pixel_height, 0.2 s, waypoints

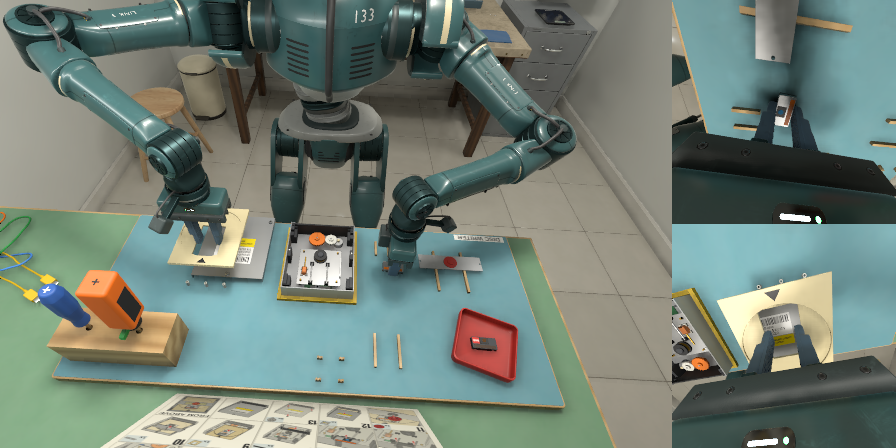R -234 552 419, 0 100 -1, -100 0 4, 30. L 152 627 411, -1 100 -1, -14 -1 -99, 22. Base. Camera 662, 3 77 64, 100 -4 0

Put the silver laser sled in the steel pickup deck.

R208236110501500500505 L394259054500501500494 B500500500
